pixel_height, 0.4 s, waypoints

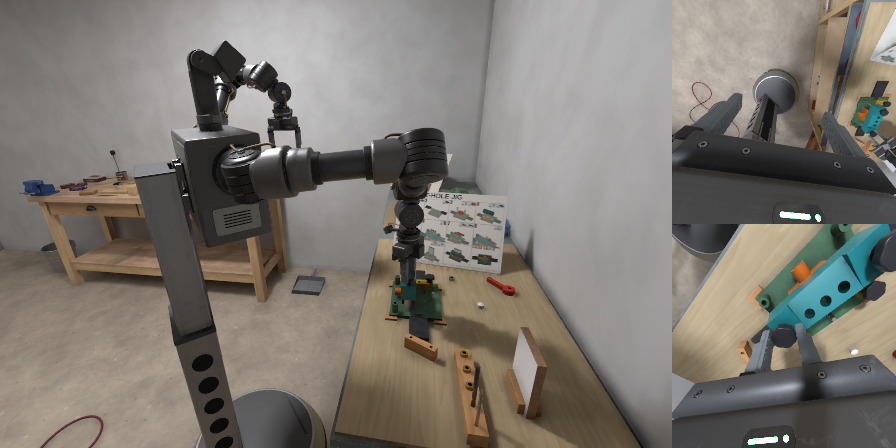R 194 541 885, 2 100 -2, 66 0 75, 32. L -210 203 1327, 0 100 0, 90 0 -43, 110. Base. Camera 691, -2 37 93, 100 5 0

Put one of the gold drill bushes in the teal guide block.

R407275150501579499468 L285148488 B500500500
